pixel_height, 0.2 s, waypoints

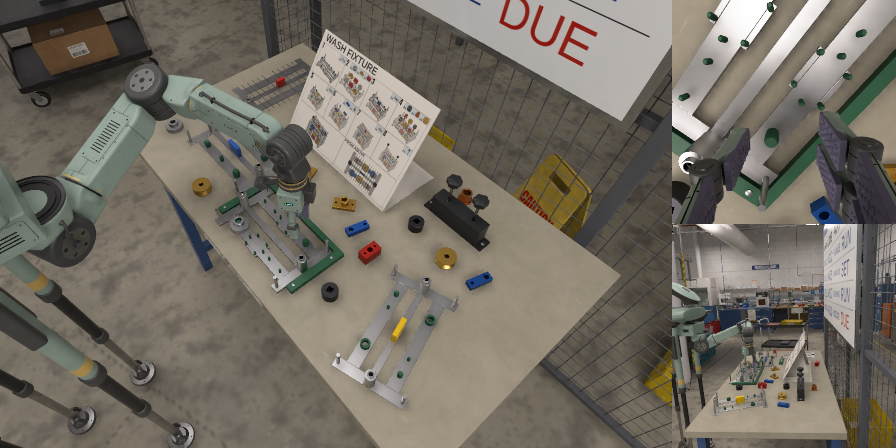R -94 877 636, -1 100 0, 19 0 98, 52. Base. Camera 958, 0 81 58, 100 0 0

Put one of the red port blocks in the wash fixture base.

R321226084501462499500 B500500500
